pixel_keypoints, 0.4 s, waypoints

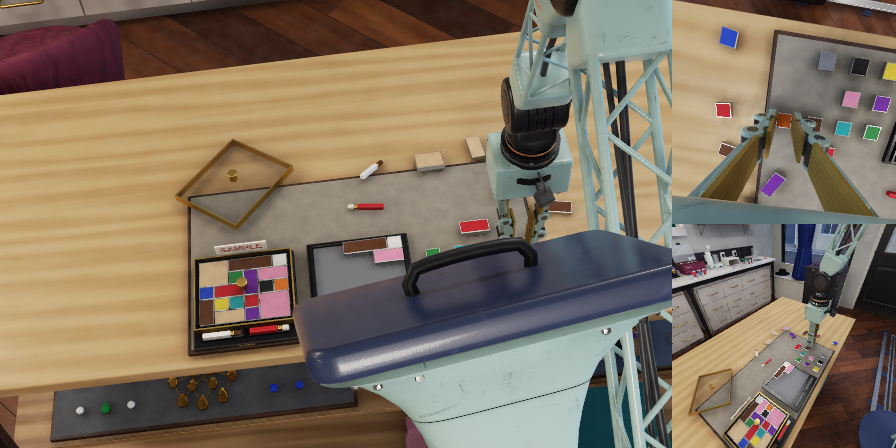R 317 23 1766, 8 59 80, -99 13 1, 25. Base. Camera 2301, -8 -59 -80

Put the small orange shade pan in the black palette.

R669448488677510489654515489 B500500500
